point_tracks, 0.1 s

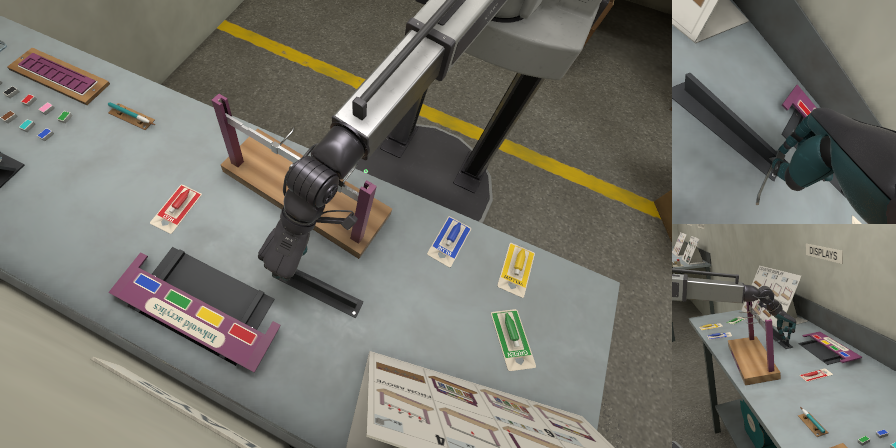R -97 90 820, -12 30 95, -43 84 -33, 0, tips 16 39 121, 16 62 122, 6 34 81, -8 30 73, -16 31 64. Base. Camera 820, 5 -46 -89
0: (288.6, 253.0, 0.706)
1: (290.2, 262.2, 0.823)
2: (285.7, 270.6, 0.817)
3: (0.016, 0.039, 0.121)
4: (0.016, 0.062, 0.122)
5: (0.006, 0.034, 0.081)
6: (-0.008, 0.030, 0.073)
7: (-0.016, 0.031, 0.064)
base: (0.000, 0.000, 0.000)

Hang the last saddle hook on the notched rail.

0: (287.9, 249.4, 0.692)
1: (289.7, 259.3, 0.809)
2: (285.1, 267.9, 0.802)
3: (0.017, 0.048, 0.117)
4: (0.016, 0.056, 0.121)
5: (0.006, 0.033, 0.077)
6: (-0.008, 0.029, 0.069)
7: (-0.016, 0.030, 0.060)
